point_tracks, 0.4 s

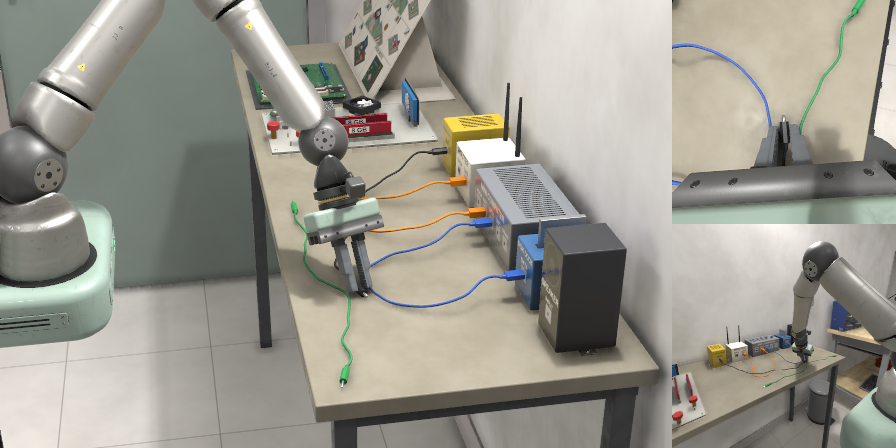R 35 90 1729, 24 97 3, -88 23 -42, 15. Base. Camera 893, -2 -89 -46
0: (338.7, 205.7, 1.726)
1: (367.3, 278.3, 1.737)
2: (347.7, 284.0, 1.722)
base: (0.000, 0.000, 0.000)

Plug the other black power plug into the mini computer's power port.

0: (337.6, 199.0, 1.720)
1: (362.9, 272.7, 1.728)
2: (351.8, 276.1, 1.719)
